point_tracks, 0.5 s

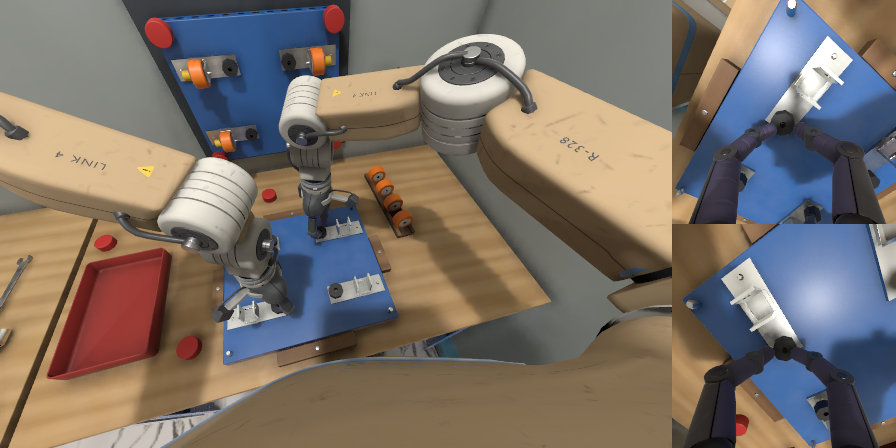R -39 8 602, 0 59 81, -33 76 -56, 18, tips 0 -19 145, 0 15 146. L -121 158 495, 1 58 81, -80 -49 36, 19, tips 0 19 145, 0 -16 146. Base. Camera 555, 0 -58 -81
0: (316.3, 193.0, 0.505)
1: (322.2, 220.5, 0.613)
2: (316.6, 232.3, 0.592)
3: (0.000, -0.019, 0.145)
4: (0.000, 0.015, 0.146)
10: (260.7, 276.8, 0.397)
11: (269.2, 294.9, 0.502)
12: (282.6, 306.3, 0.488)
13: (0.000, 0.019, 0.145)
14: (0.000, -0.016, 0.146)
base: (0.000, 0.000, 0.000)

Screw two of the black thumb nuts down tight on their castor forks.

0: (316.0, 190.2, 0.496)
1: (314.6, 214.9, 0.610)
2: (324.2, 233.9, 0.577)
3: (0.000, -0.029, 0.146)
4: (0.000, 0.029, 0.147)
10: (259.6, 275.7, 0.388)
11: (261.9, 293.1, 0.493)
12: (288.1, 307.1, 0.477)
13: (0.000, 0.030, 0.146)
14: (0.000, -0.030, 0.147)
